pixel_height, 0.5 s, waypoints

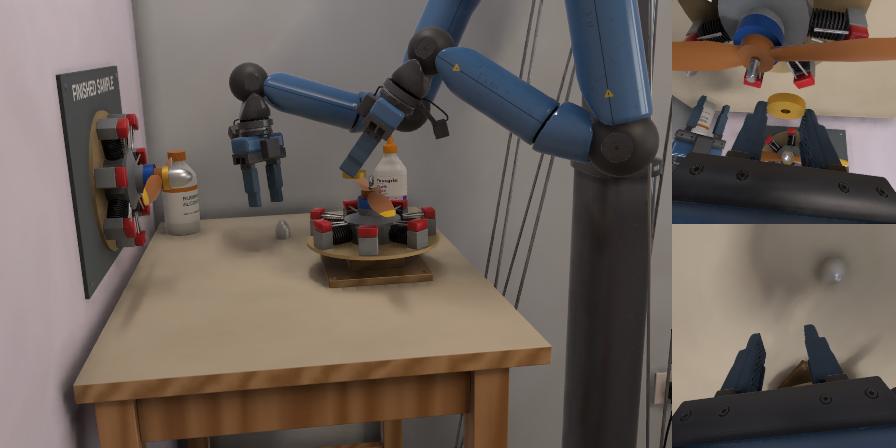R -149 294 1365, 9 99 -8, 69 0 72, 45. L 19 203 1182, -58 81 9, -17 0 -99, 37. Base. Camera 396, -1 25 97, 100 4 0

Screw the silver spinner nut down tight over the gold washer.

R279209060508474510500 L368159195500501500490 B500500500
